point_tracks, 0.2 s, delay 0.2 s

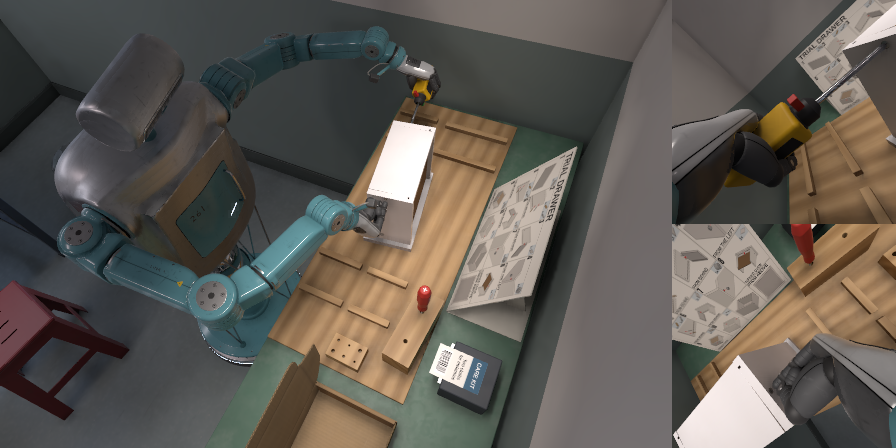R 117 -46 1131, 49 -58 65, 27 81 52, 0, tips 21 44 80, 17 47 124, 6 44 74. L 272 -376 1351, 39 57 72, -88 0 48, 0, tips 19 -42 120, 24 -50 114, 6 -39 101. Base. Camera 1172, -11 -51 -85
0: (360.3, 233.3, 1.053)
1: (381.5, 200.9, 1.126)
2: (383.3, 207.6, 1.136)
3: (0.021, 0.044, 0.080)
4: (0.017, 0.047, 0.124)
5: (0.006, 0.044, 0.074)
10: (416.5, 62.0, 1.264)
11: (424.0, 95.8, 1.356)
12: (430.6, 95.0, 1.346)
13: (0.019, -0.042, 0.120)
14: (0.024, -0.050, 0.114)
15: (0.006, -0.039, 0.101)
base: (0.000, 0.000, 0.000)

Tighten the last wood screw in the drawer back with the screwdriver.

0: (362.0, 228.8, 1.062)
1: (382.8, 196.7, 1.134)
2: (384.6, 203.4, 1.145)
3: (0.021, 0.045, 0.080)
4: (0.017, 0.048, 0.125)
5: (0.006, 0.043, 0.074)
10: (416.3, 65.1, 1.261)
11: (423.9, 98.8, 1.353)
12: (430.5, 98.0, 1.343)
13: (0.025, -0.074, 0.101)
14: (0.016, -0.034, 0.101)
15: (0.008, -0.029, 0.087)
